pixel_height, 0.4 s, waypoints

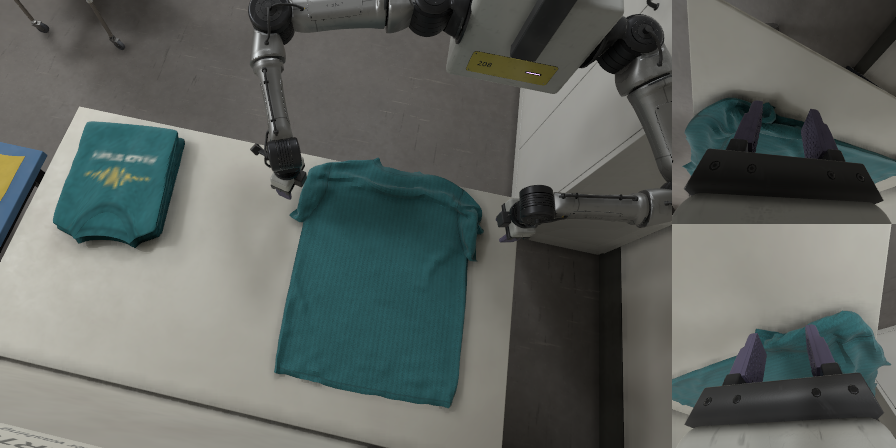R -91 1054 489, 0 100 0, 41 -1 91, 51. L 497 1055 369, 1 100 1, 3 1 -100, 50. Base. Camera 1138, 3 94 34, 100 -3 0

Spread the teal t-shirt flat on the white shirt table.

R314165078499444500500 L494224072499515500500 B500500500
